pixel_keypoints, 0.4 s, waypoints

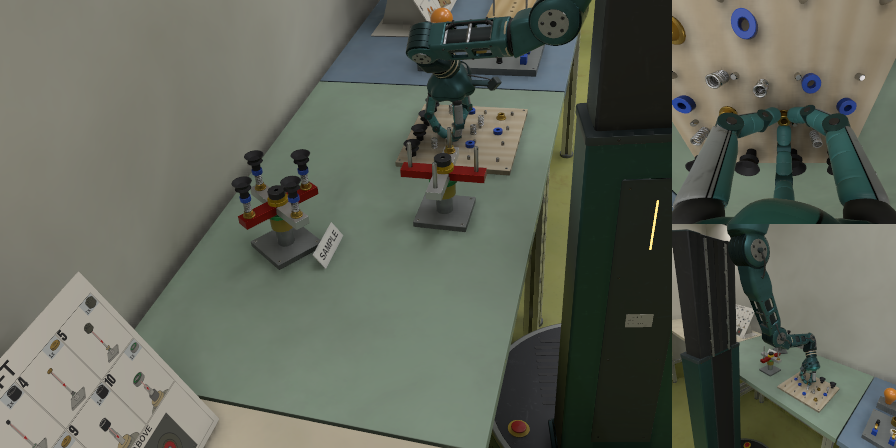R 252 -199 1665, 12 81 58, -74 46 -49, 12, tips 0 -14 151, 12 7 151, -14 8 151. Base. Camera 877, -12 -80 -59

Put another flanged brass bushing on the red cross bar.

R613282497617356496611361499t500504498i495497497m505497497
